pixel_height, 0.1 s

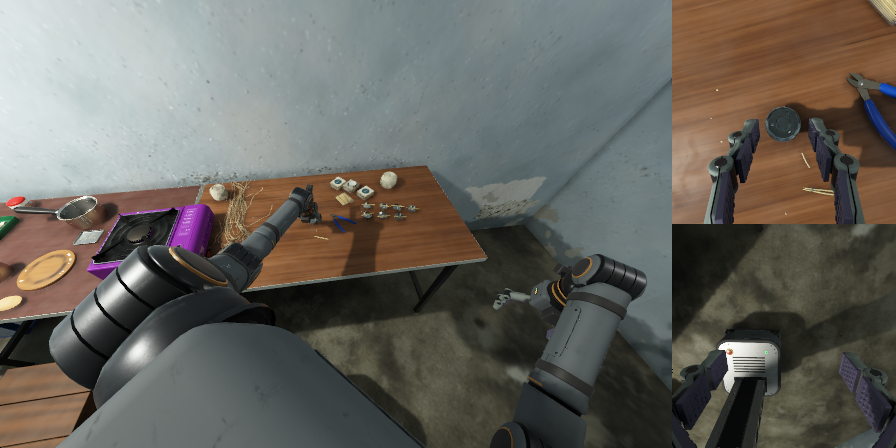R 461 582 173, 0 100 0, 80 0 -60, 106. L -106 726 632, 4 91 41, 100 0 -9, 51. Camera 760, 0 77 64, 100 0 0

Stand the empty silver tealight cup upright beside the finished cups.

R520319178500500500500 L311219025500500500500
